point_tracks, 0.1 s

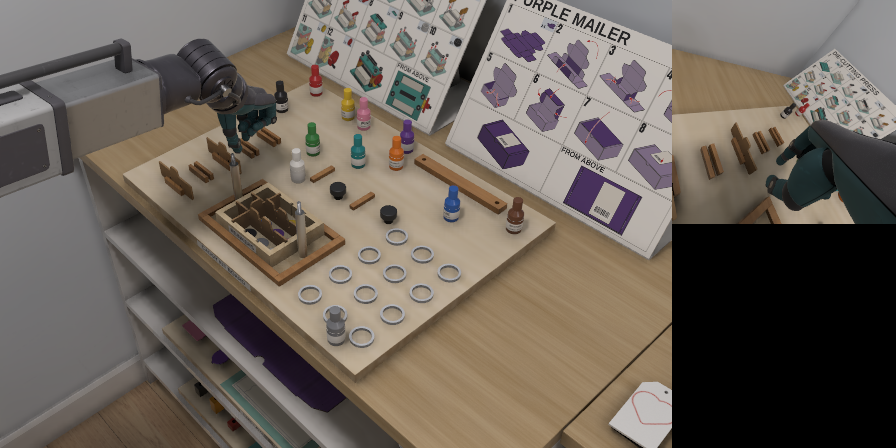R -152 -138 1307, 4 74 67, 32 -64 70, 0, tips 21 34 123, 21 67 123, 5 29 74, -9 31 82, -18 33 72. Base. Camera 868, -3 -74 -67
0: (234.3, 77.2, 1.227)
1: (240.7, 143.4, 1.300)
2: (245.5, 136.5, 1.314)
3: (0.021, 0.034, 0.123)
4: (0.021, 0.067, 0.123)
5: (0.005, 0.029, 0.074)
6: (-0.009, 0.031, 0.082)
7: (-0.018, 0.033, 0.072)
base: (0.000, 0.000, 0.000)

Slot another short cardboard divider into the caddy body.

0: (226.3, 74.4, 1.242)
1: (232.3, 139.8, 1.316)
2: (238.9, 133.5, 1.329)
3: (0.021, 0.034, 0.122)
4: (0.021, 0.067, 0.124)
5: (0.005, 0.029, 0.075)
6: (-0.009, 0.031, 0.081)
